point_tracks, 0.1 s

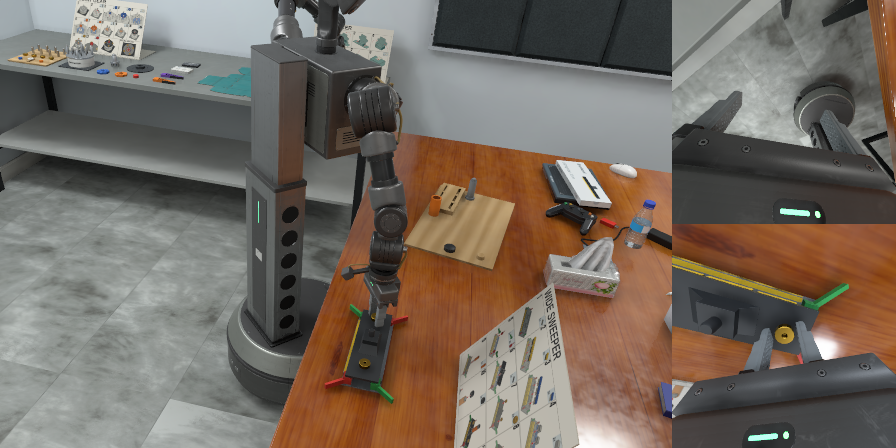R 101 230 1397, -7 85 53, -29 -52 80, 34. L -24 -552 2372, -7 85 53, 55 47 -69, 110. Base. Camera 975, 7 -85 -53
0: (380.9, 276.9, 1.334)
1: (379.1, 322.3, 1.376)
2: (371.6, 308.1, 1.419)
10: (331.3, 64.7, 2.309)
11: (337.8, 97.8, 2.327)
12: (321.2, 88.1, 2.417)
base: (0.000, 0.000, 0.000)

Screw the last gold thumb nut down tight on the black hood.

0: (381.1, 277.0, 1.334)
1: (383.2, 321.0, 1.381)
2: (367.7, 309.5, 1.414)
10: (331.3, 64.6, 2.309)
11: (337.8, 97.7, 2.327)
12: (321.2, 88.1, 2.417)
